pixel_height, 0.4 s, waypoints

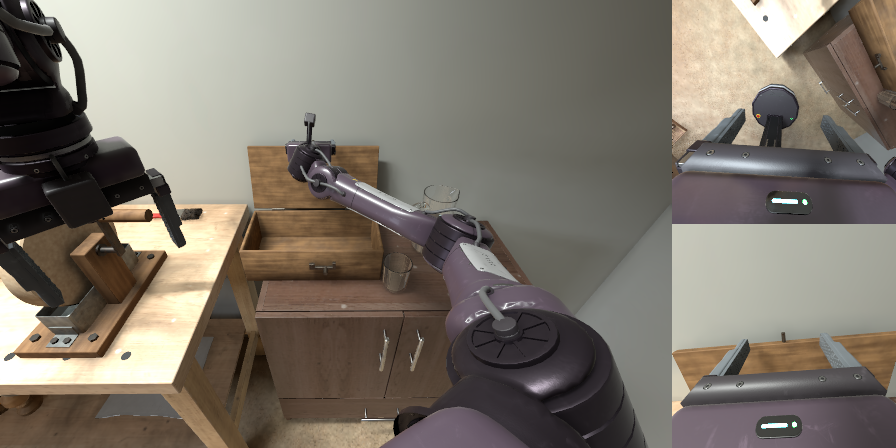R -67 329 799, 0 18 98, 100 0 0, 102. L -235 225 223, 0 100 0, 70 0 71, 110. Camera 665, 0 61 79, 100 0 0

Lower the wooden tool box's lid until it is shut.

R312140329501500500438 L119260440
